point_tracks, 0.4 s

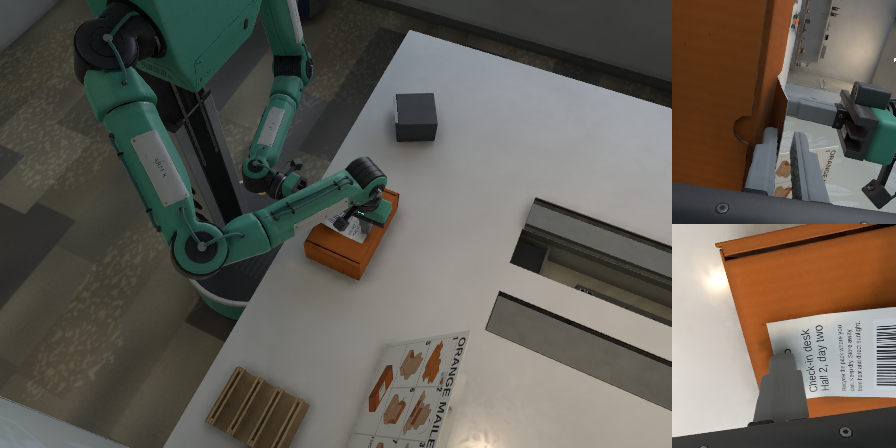R 73 10 1301, 6 51 86, -89 -37 28, 0. L -17 -33 1318, 88 44 -17, 6 -46 -88, 12. Base. Camera 1218, -3 -51 -86
0: (364.8, 200.3, 1.197)
1: (368.9, 228.7, 1.298)
2: (361.5, 225.6, 1.303)
10: (285.8, 189.0, 1.338)
11: (328.5, 206.6, 1.304)
12: (327.8, 212.9, 1.332)
base: (0.000, 0.000, 0.000)

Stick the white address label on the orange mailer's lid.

0: (365.0, 201.7, 1.201)
1: (369.2, 230.1, 1.302)
2: (361.8, 227.0, 1.307)
10: (268.5, 173.6, 1.344)
11: (310.5, 190.8, 1.310)
12: (310.2, 197.4, 1.338)
